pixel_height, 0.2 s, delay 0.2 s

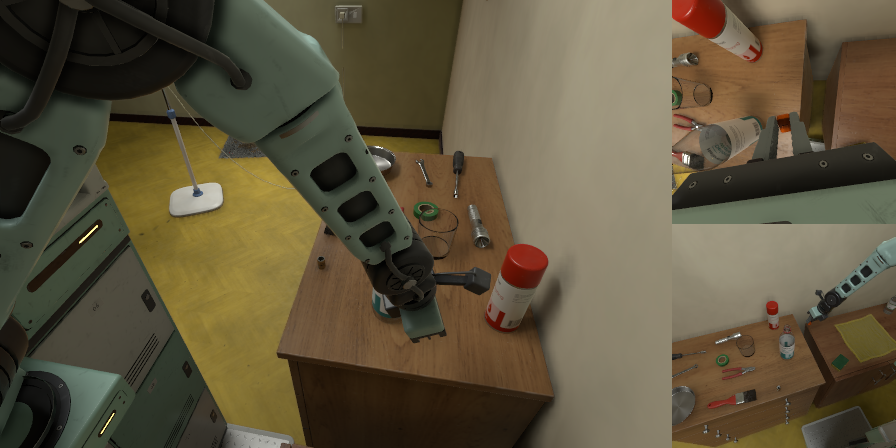R 134 495 351, 36 90 22, 9 21 -97, 18. Camera 679, -2 64 77, 100 3 0

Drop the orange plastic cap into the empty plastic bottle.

R419303230507484469497
